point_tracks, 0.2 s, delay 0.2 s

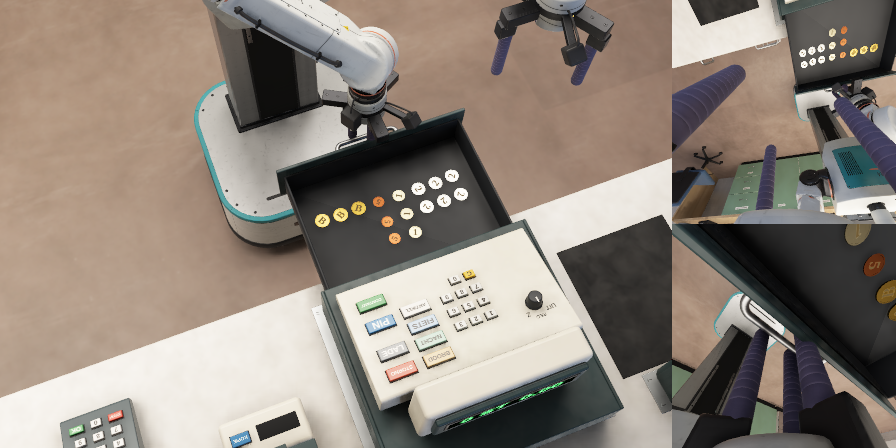R 57 -167 1483, 2 41 91, 35 85 -39, 35. L 295 -247 1142, 2 41 91, -94 33 -13, 116. Camera 1322, -2 -41 -91
0: (365.9, 100.0, 1.373)
1: (359.8, 123.4, 1.494)
2: (370.3, 146.9, 1.472)
10: (557.3, -1.8, 1.032)
11: (495.0, 67.5, 1.133)
12: (579.1, 39.8, 1.151)

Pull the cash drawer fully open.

0: (365.9, 68.1, 1.292)
1: (359.2, 95.5, 1.413)
2: (370.2, 120.0, 1.391)
10: (556.4, -1.2, 1.032)
11: (494.3, 68.1, 1.133)
12: (578.5, 40.4, 1.150)
